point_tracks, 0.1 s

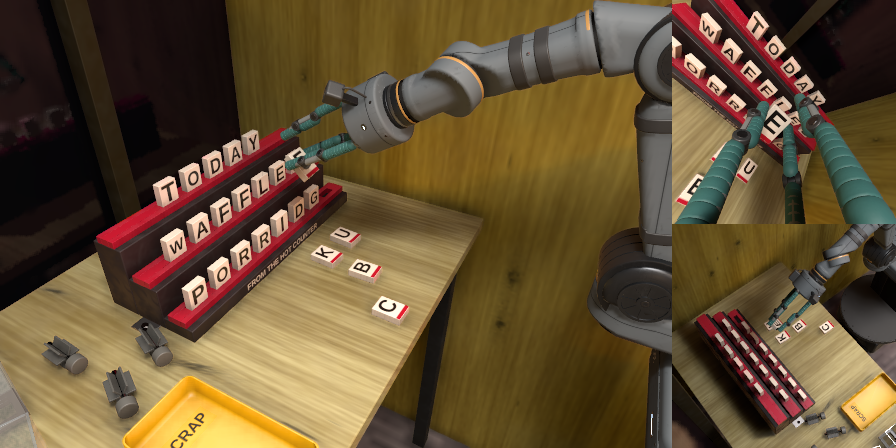R -64 -123 812, -75 20 63, -46 -84 -28, 43. Base. Camera 571, 0 -83 -55
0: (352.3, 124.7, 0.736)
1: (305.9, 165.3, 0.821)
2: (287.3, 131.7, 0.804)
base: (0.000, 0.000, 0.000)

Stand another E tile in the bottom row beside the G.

0: (363.3, 124.4, 0.782)
1: (315.0, 156.5, 0.867)
2: (300.5, 124.5, 0.846)
